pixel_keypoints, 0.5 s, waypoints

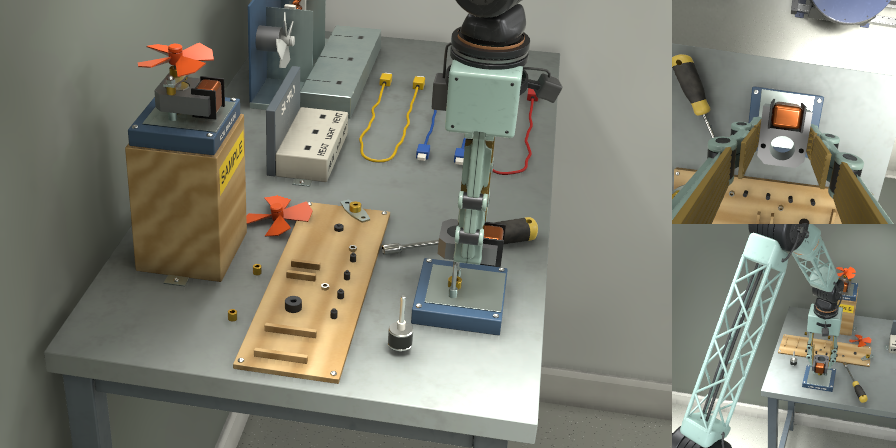R 172 9 1397, -2 85 52, -19 51 -84, 59. Camera 841, 2 -85 -52

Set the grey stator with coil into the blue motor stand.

R641396505635499502630542507
